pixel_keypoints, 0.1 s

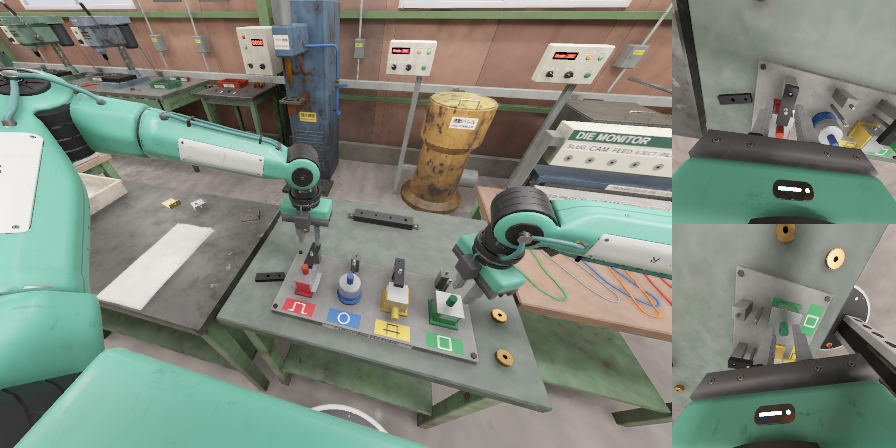R 269 141 471, 0 72 69, 20 68 -71, 25. L -68 39 585, 0 73 68, 98 13 -13, 32. Base. Camera 558, 0 -73 -69

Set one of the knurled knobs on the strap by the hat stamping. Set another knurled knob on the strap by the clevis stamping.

R662548516623582526647622498 L468459573484512567460511559 B500500500
